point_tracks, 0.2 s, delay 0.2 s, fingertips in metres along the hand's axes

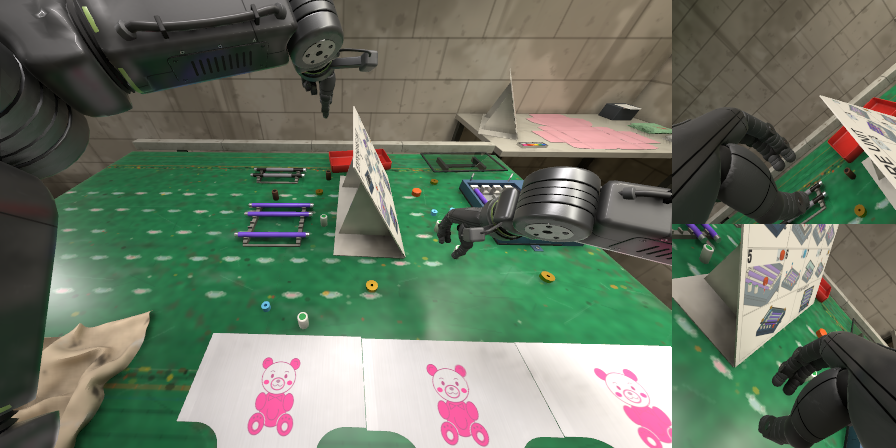R 231 45 452, 0 74 67, -13 -67 73, 27, tips 12 19 104, 20 59 105, 5 60 105, -9 34 56, -18 33 50. L -20 -242 457, 0 44 90, 0 90 -44, 28, tips 12 -19 105, 19 -60 105, 5 -60 105, -8 -34 56, -18 -33 50. Base. Head 0 42. Camera 472, 0 -74 -67
0: (474.4, 196.3, 0.371)
1: (455.6, 254.1, 0.434)
2: (443.7, 236.7, 0.469)
3 thumb: (0.012, 0.019, 0.104)
4 index: (0.020, 0.059, 0.105)
5 middle: (0.005, 0.060, 0.105)
6 ring: (-0.009, 0.034, 0.056)
7 little: (-0.018, 0.033, 0.050)
10: (322.1, 33.9, 0.349)
11: (324.8, 112.3, 0.447)
12: (325.2, 96.7, 0.468)
13 thumb: (0.012, -0.019, 0.105)
14 index: (0.019, -0.060, 0.105)
15 middle: (0.005, -0.060, 0.105)
16 ring: (-0.008, -0.034, 0.056)
17 little: (-0.018, -0.033, 0.050)
base: (0.000, 0.000, 0.000)
head: (0.000, 0.732)

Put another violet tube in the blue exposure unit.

0: (474.6, 196.4, 0.370)
1: (455.7, 254.2, 0.434)
2: (443.8, 236.7, 0.469)
3 thumb: (0.013, 0.019, 0.104)
10: (322.1, 33.8, 0.349)
11: (324.7, 112.2, 0.447)
12: (325.1, 96.7, 0.467)
13 thumb: (0.013, -0.019, 0.105)
16 ring: (-0.008, -0.034, 0.055)
17 little: (-0.017, -0.032, 0.050)
base: (0.022, 0.007, -0.026)
head: (-0.002, 0.732)
